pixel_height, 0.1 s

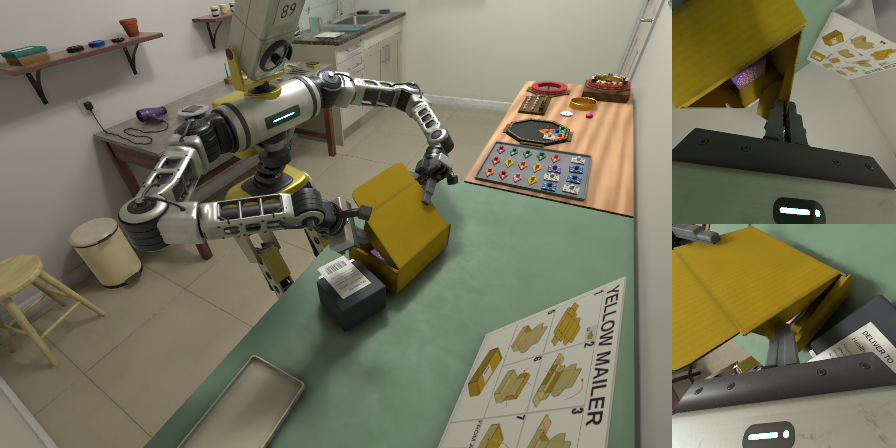R 15 545 626, 51 76 39, 11 39 -91, 0. L 179 535 744, -37 34 -86, 48 -72 -50, 5. Base. Camera 672, -6 62 78, 100 10 0

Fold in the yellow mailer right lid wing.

R361236136501503501501 L422201134498501498497 B500500500
